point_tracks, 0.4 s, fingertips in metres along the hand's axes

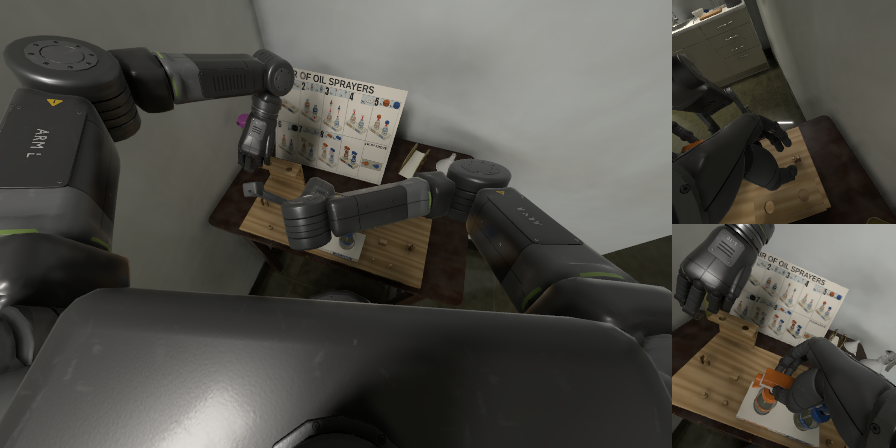R -70 -45 560, -26 28 92, 37 -86 36, 17, tips 15 31 124, 24 62 126, 6 63 124, -10 43 56, -22 42 51. L -230 -180 617, -29 24 93, 25 -91 31, 28, tips 15 -25 125, 24 -68 125, 6 -68 125, -10 -40 66, -21 -39 59. Base. Head 4 64. Camera 1426, 0 -44 -90
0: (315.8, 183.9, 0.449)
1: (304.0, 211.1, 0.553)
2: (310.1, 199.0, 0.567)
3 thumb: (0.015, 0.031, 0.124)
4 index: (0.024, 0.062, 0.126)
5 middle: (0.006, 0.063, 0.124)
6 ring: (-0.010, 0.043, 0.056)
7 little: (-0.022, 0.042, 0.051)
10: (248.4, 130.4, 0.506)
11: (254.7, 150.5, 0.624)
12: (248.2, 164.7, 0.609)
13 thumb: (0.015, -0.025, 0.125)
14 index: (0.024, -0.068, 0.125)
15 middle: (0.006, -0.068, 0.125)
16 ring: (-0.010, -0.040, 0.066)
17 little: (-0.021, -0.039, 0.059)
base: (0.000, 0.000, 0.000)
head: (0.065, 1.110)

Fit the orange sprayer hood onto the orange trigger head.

0: (316.2, 186.6, 0.458)
1: (305.8, 210.3, 0.565)
2: (309.3, 203.2, 0.573)
3 thumb: (0.019, 0.057, 0.114)
4 index: (0.022, 0.048, 0.120)
5 middle: (0.006, 0.052, 0.119)
6 ring: (-0.011, 0.043, 0.055)
7 little: (-0.021, 0.041, 0.051)
10: (248.5, 130.4, 0.506)
11: (254.8, 150.4, 0.625)
12: (248.3, 164.8, 0.609)
16 ring: (-0.010, -0.040, 0.065)
